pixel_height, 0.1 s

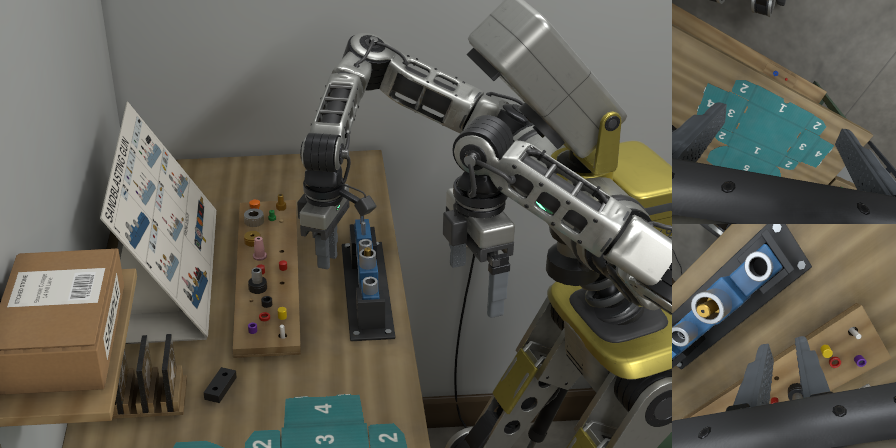R -47 1113 1605, 0 100 0, -37 0 -93, 24. L 162 889 1214, 0 100 0, 32 0 -95, 110. Camera 1244, -2 55 84, 100 3 0

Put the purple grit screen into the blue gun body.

R297277103500500501500 L475281355500500500500
